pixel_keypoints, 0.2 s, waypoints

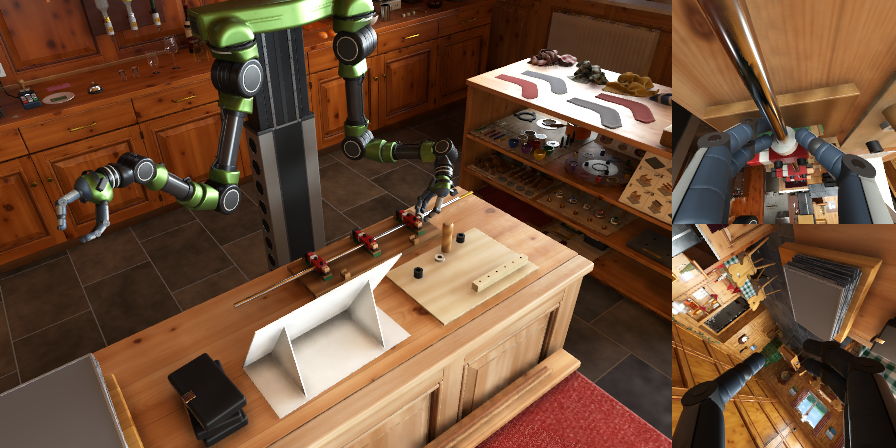R -607 14 1218, -18 86 -47, 65 46 61, 41, tips 0 -30 145, 12 29 147, -12 29 147. L 307 -31 1826, -45 86 24, 34 42 -84, 22, tips 0 21 145, 12 -17 146, -12 -20 146. Base. Camera 1967, -6 -81 -58

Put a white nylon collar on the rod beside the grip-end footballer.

R261444500229499502252515498t500500501i500500501m500500501 L603440500588488502584483498t500499500i500499500m500503499 B500500500
